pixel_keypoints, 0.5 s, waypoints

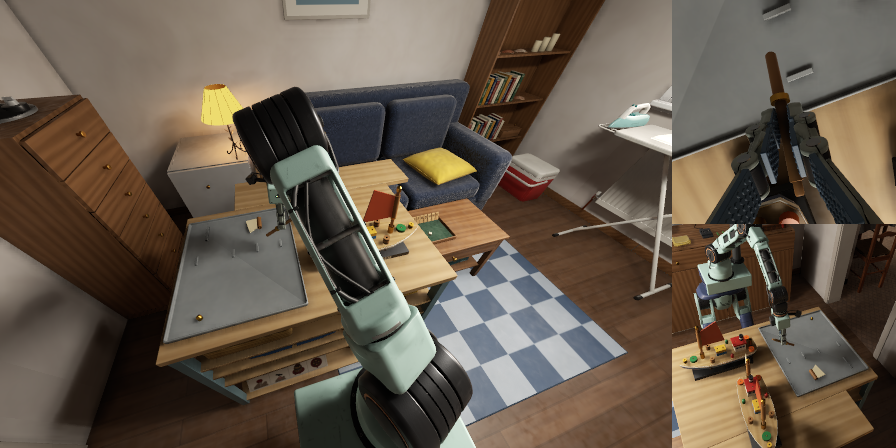R -191 -5 807, -11 71 70, -18 -70 69, 11. Base. Head -16 45. Camera 1533, 0 -71 -71

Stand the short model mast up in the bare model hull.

R440450430463491435463485428 B500500500
